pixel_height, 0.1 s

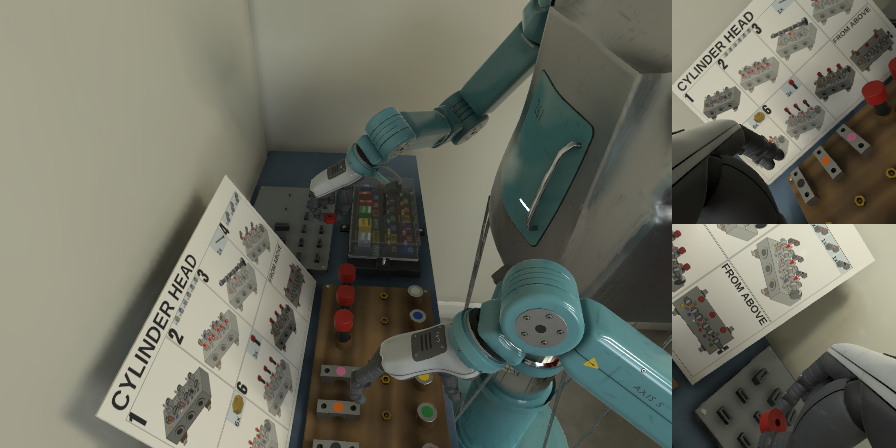R -14 531 660, -1 99 17, -100 -1 -3, 9, tips 15 30 124, 16 64 125, 7 45 63. L 89 501 266, 3 100 0, 100 -3 -8, 96, tips 15 12 123, 21 -106 124, 4 -106 125. Base. Camera 647, 0 64 77, 100 0 0

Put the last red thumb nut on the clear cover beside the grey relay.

R353221115500505499491t501512497i502488497m500500500 L406390147
